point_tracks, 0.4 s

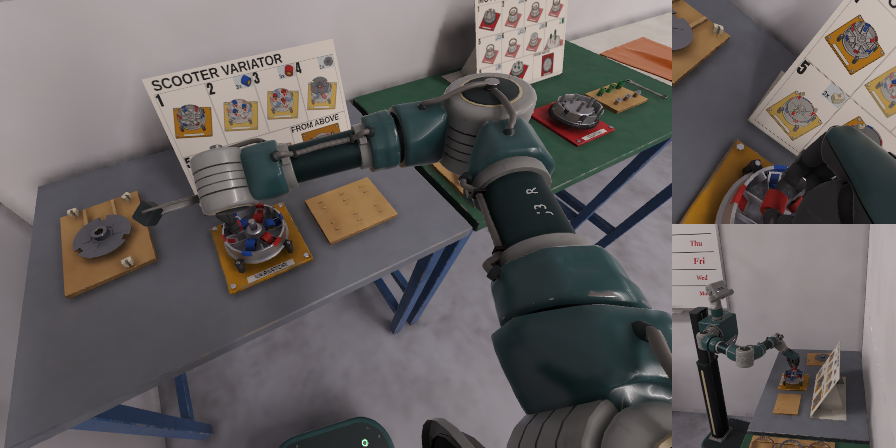R -199 -3 579, 0 60 80, -46 -71 54, 5, tips 16 33 124, 15 61 126, 7 45 64, -10 43 57, -22 42 52. Base. Camera 560, 0 -61 -80
0: (212.1, 176.5, 0.483)
1: (234.0, 226.3, 0.572)
2: (230.4, 217.0, 0.586)
3: (0.016, 0.033, 0.124)
4: (0.015, 0.061, 0.126)
5: (0.007, 0.045, 0.064)
6: (-0.010, 0.043, 0.057)
7: (-0.022, 0.042, 0.052)
base: (0.000, 0.000, 0.000)

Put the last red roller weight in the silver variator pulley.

0: (215.8, 186.1, 0.498)
1: (235.9, 231.5, 0.590)
2: (233.0, 224.1, 0.600)
3: (0.016, 0.038, 0.123)
4: (0.016, 0.055, 0.124)
6: (-0.010, 0.043, 0.056)
